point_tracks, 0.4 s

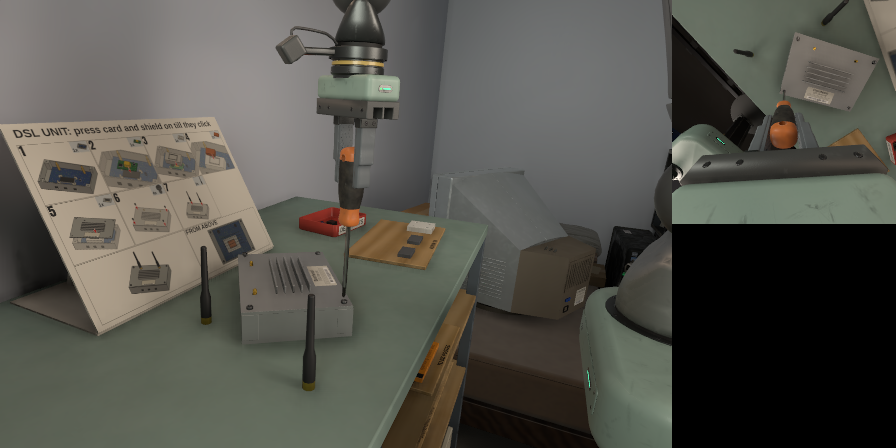R 20 -62 574, -4 96 27, -54 -25 80, 31. Base. Camera 322, 4 -96 -28
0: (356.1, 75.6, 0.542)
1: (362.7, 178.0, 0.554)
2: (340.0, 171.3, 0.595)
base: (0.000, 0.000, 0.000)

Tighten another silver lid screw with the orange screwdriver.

0: (355.5, 75.6, 0.542)
1: (366.1, 175.2, 0.575)
2: (333.5, 173.4, 0.576)
